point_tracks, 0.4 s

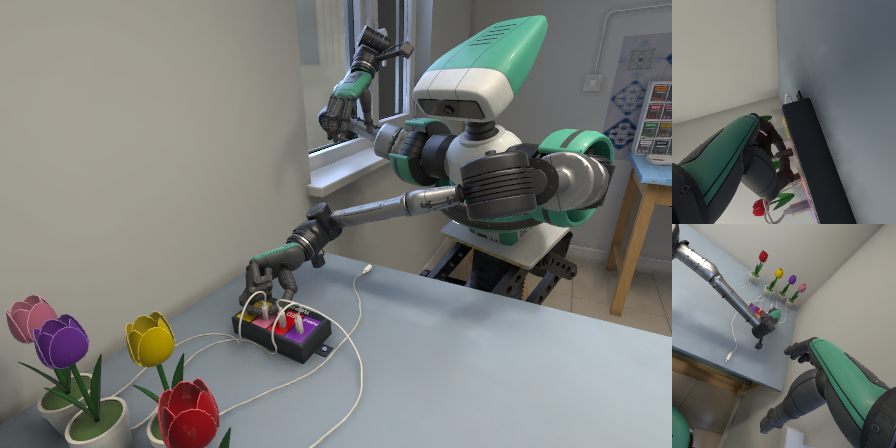R 46 -217 833, 6 92 39, -64 33 -69, 96, tips 15 -12 123, 21 106 124, 4 106 125, -13 107 122, -28 104 102. L -123 159 603, 2 77 -64, 100 -3 0, 0, tips 17 -36 106, 19 -56 108, 7 -45 62, -10 -43 56, -22 -42 51. Base. Camera 420, -6 -92 -38
0: (352.4, 76.7, 0.787)
1: (368.6, 127.9, 0.874)
2: (339.0, 135.3, 0.793)
3: (0.015, -0.012, 0.123)
4: (0.021, 0.106, 0.124)
5: (0.004, 0.106, 0.125)
6: (-0.013, 0.107, 0.122)
7: (-0.028, 0.104, 0.102)
10: (270.0, 257.5, 0.680)
11: (269.2, 315.4, 0.603)
12: (257.5, 315.8, 0.603)
13: (0.017, -0.036, 0.106)
14: (0.019, -0.056, 0.108)
15: (0.007, -0.045, 0.062)
16: (-0.010, -0.043, 0.056)
17: (-0.022, -0.042, 0.051)
base: (0.000, 0.000, 0.000)

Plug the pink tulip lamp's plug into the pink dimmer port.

0: (352.5, 76.8, 0.787)
1: (368.7, 127.9, 0.874)
2: (339.0, 135.4, 0.794)
10: (269.6, 256.9, 0.679)
11: (268.7, 314.8, 0.602)
12: (257.1, 315.1, 0.602)
13: (0.018, -0.044, 0.101)
14: (0.020, -0.047, 0.103)
15: (0.007, -0.044, 0.063)
17: (-0.021, -0.042, 0.051)
